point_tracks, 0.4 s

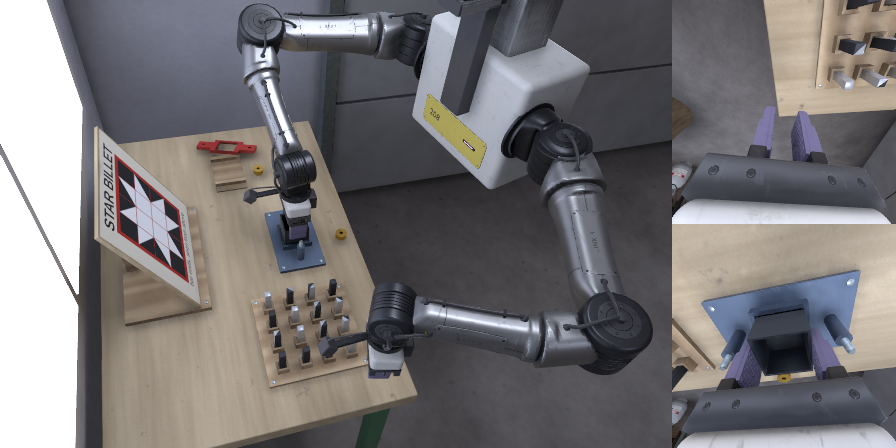R -99 -2 1300, -7 66 75, -28 -73 62, 58. L 76 253 985, -7 66 75, -2 -75 66, 24. Camera 1034, 7 -66 -75
0: (294.1, 186.2, 1.210)
1: (297.3, 234.3, 1.275)
2: (289.8, 210.3, 1.324)
10: (386.8, 328.9, 0.896)
11: (376.6, 352.2, 1.000)
12: (378.3, 374.6, 0.971)

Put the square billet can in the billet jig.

0: (293.8, 189.2, 1.217)
1: (296.8, 235.4, 1.285)
2: (290.2, 214.7, 1.328)
10: (386.7, 328.9, 0.896)
11: (376.5, 352.1, 1.000)
12: (378.2, 374.5, 0.971)
